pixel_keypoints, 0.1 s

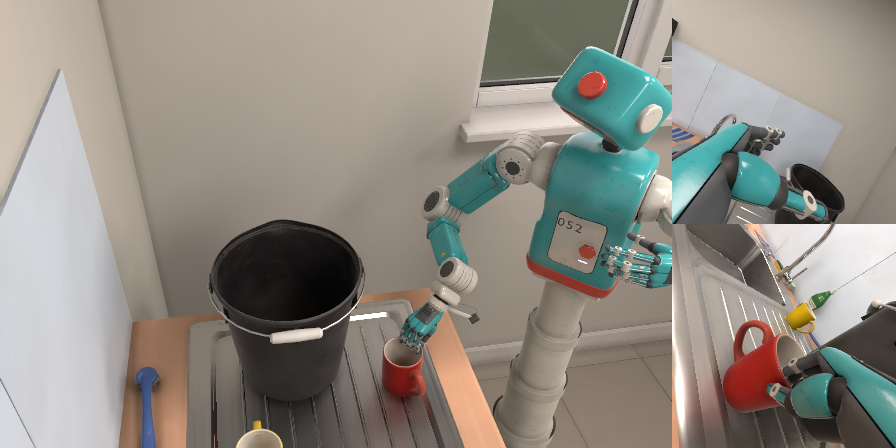R 164 247 1237, -14 84 52, -75 25 -61, 0, tips 11 28 81, 14 36 83, 3 35 83, -8 40 79, -18 53 72. L 393 28 854, -70 -41 58, 70 -26 66, 63, tips 10 8 81, 14 -69 82, 3 -70 83, -8 -70 80, -19 -69 68. Camera 1938, 1 -79 -62

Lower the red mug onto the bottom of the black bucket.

R594606493585673495576681492t504529478i498478488m500488493r500497499l500499500 L866591500
